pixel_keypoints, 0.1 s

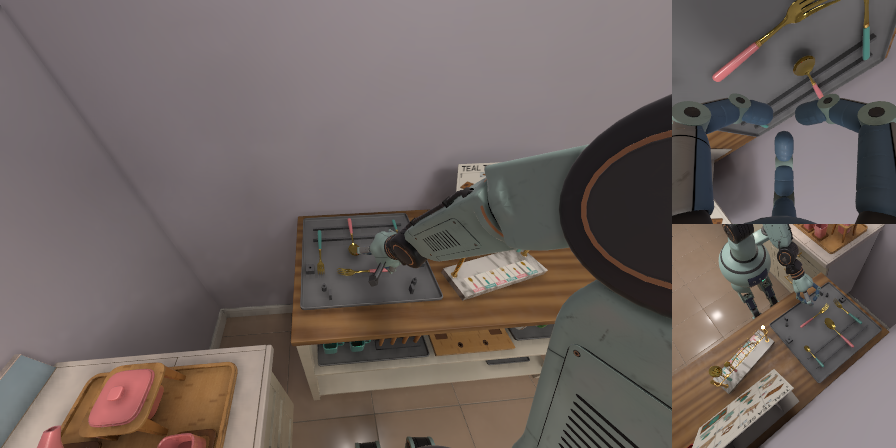R 119 84 691, -13 19 97, -48 -87 10, 23, tips 0 -19 133, 17 10 133, -17 10 132. Base. Head -3 44. Camera 673, 0 -72 -69

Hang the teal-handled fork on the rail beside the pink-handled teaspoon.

R544531520537550514526529516t500500500i500500500m500500500
